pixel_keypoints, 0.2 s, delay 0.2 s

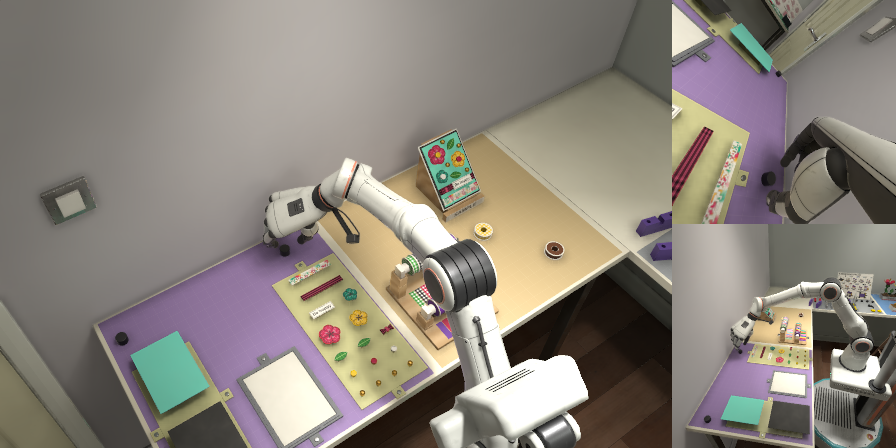R -118 42 1643, -11 37 92, -97 15 -17, 27, tips 22 33 177, 21 100 178, 9 62 105, -14 57 94, -30 56 85. Base. Camera 2147, 0 -64 -77

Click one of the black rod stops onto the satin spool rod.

R449501501455519502439525503t500500500i500500500m500500500r500500500l500500500 B500500500
